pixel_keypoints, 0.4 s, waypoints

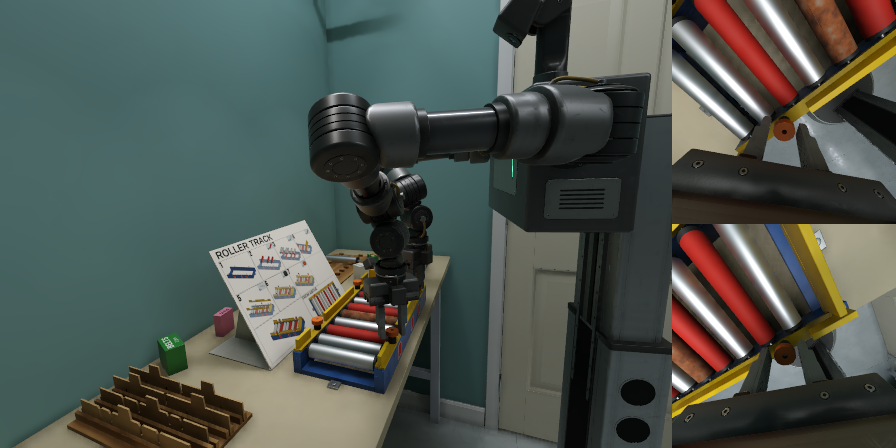R 235 184 986, 4 98 18, 69 -16 71, 37. L 123 234 740, 5 98 18, 97 -9 22, 36. Base. Camera 452, -5 -98 -18

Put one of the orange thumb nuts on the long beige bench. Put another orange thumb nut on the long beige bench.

R578533499569591526588592474 L553580500565662465544651535 B500500500
